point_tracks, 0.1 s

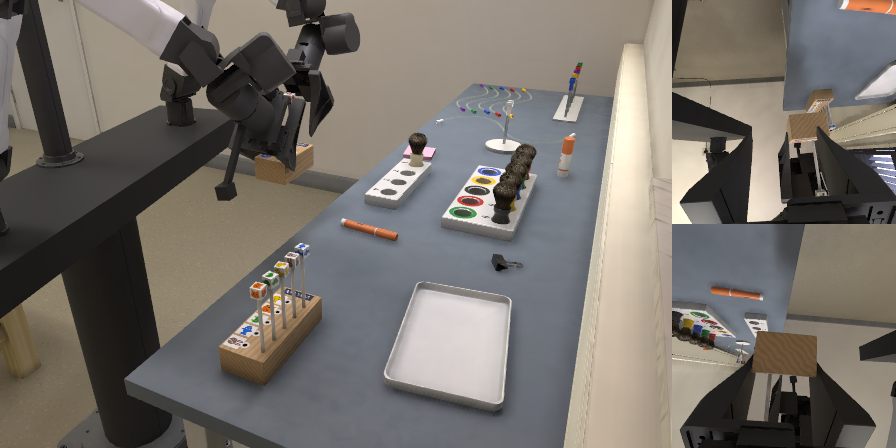R -102 -104 920, 34 22 92, -90 -21 38, 60. L -82 -183 1039, -27 90 -35, 94 15 -32, 75. Camera 1246, 0 -89 -46
0: (239.6, 136.0, 0.811)
1: (295.3, 165.8, 0.905)
2: (255.1, 158.0, 0.936)
10: (310.0, 77.3, 1.082)
11: (315.2, 129.9, 1.024)
12: (270.2, 125.3, 1.054)

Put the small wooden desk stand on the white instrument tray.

0: (245.7, 137.5, 0.798)
1: (303.8, 168.9, 0.886)
2: (270.4, 160.7, 0.920)
10: (308.1, 69.1, 1.104)
11: (314.0, 120.1, 1.046)
12: (269.7, 116.2, 1.075)
